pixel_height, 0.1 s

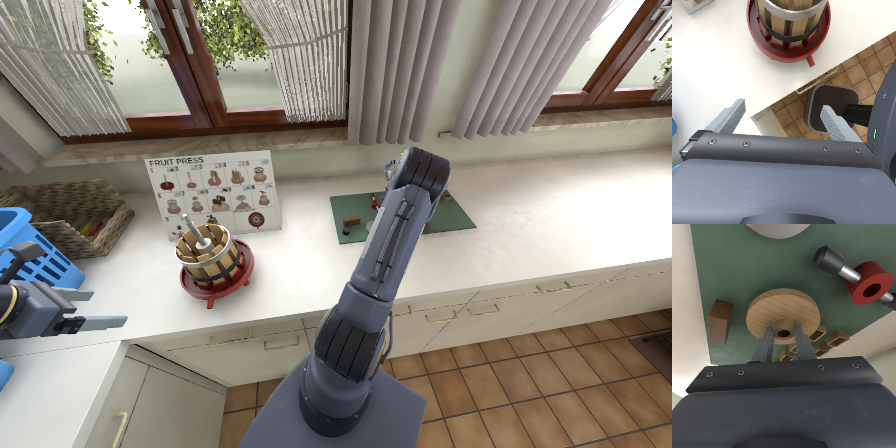R 273 610 683, 33 91 26, -63 0 78, 29. L -479 447 192, 19 91 38, 90 0 -45, 110. Base. Head -59 46. Camera 664, 0 72 69, 100 0 0

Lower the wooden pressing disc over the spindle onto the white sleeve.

R399199091500500500471 L099307217 B500500500
